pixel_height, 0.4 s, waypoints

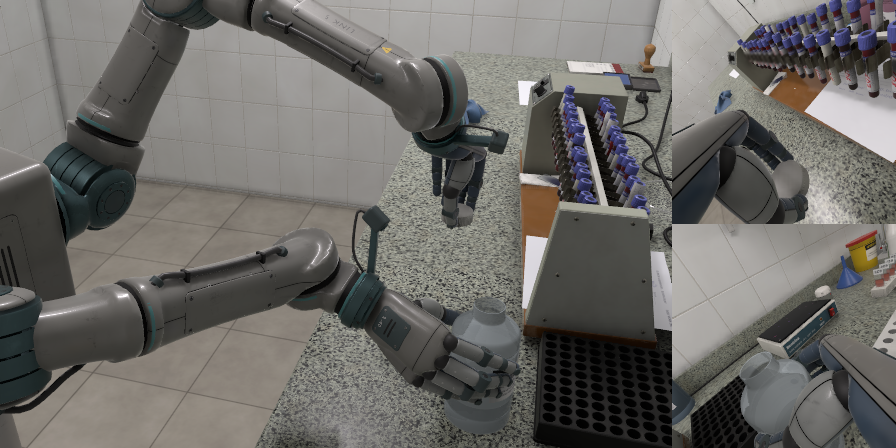R 170 493 617, 87 43 25, 28 1 -96, 67, tips 14 7 123, 21 89 123, 4 88 123, -13 88 120, -28 86 105. L 171 440 848, 0 100 1, -51 1 -86, 35, tips 15 -20 122, 21 -69 123, 4 -70 123, -12 -63 120, -27 -65 108. Camera 589, 0 48 88, 100 0 0

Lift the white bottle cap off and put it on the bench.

R487347096499500500485t500539490i500484501m500492499r500496500l500500500 L453260057500521499485t501479495i499514497m500509497r500499500l500499500
